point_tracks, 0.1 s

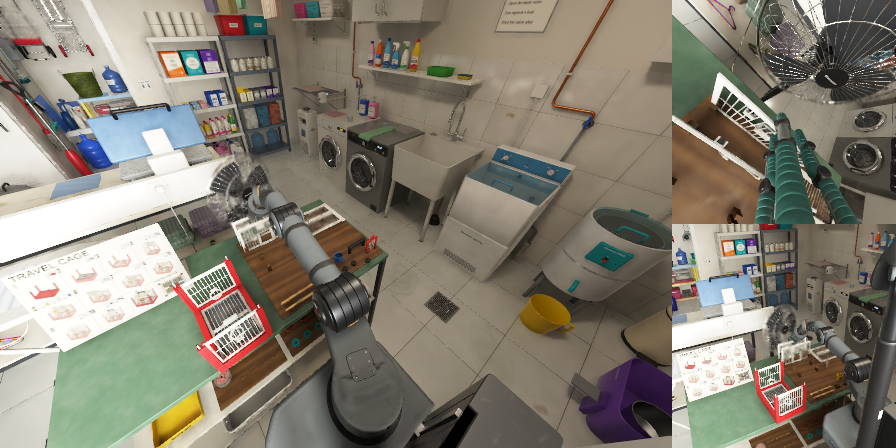R -394 -51 1103, -42 19 89, -45 -89 -2, 32. Base. Camera 847, 0 -75 -66
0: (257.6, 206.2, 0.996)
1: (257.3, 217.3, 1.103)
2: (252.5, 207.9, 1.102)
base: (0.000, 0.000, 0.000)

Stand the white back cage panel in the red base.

0: (257.6, 206.3, 0.996)
1: (255.8, 214.4, 1.103)
2: (253.9, 210.7, 1.102)
